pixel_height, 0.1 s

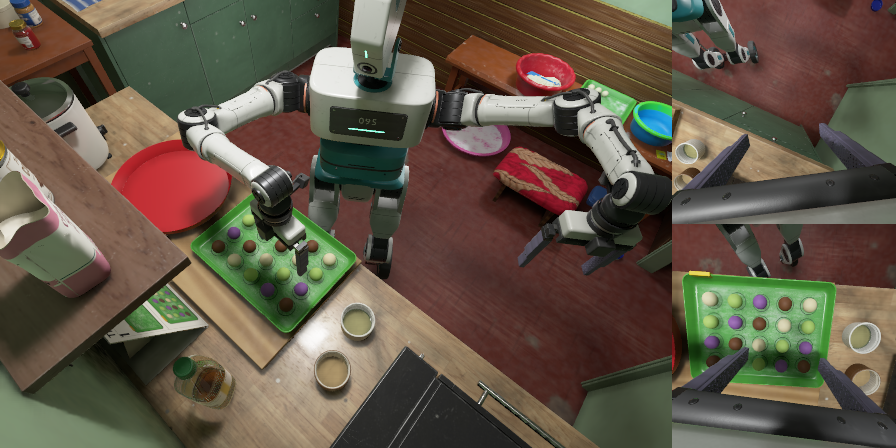R -101 813 430, -1 100 0, 71 1 -71, 128. L 504 718 360, 0 100 0, 99 0 -12, 128. Base. Camera 989, 3 85 53, 100 -4 0

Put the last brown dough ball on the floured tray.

done
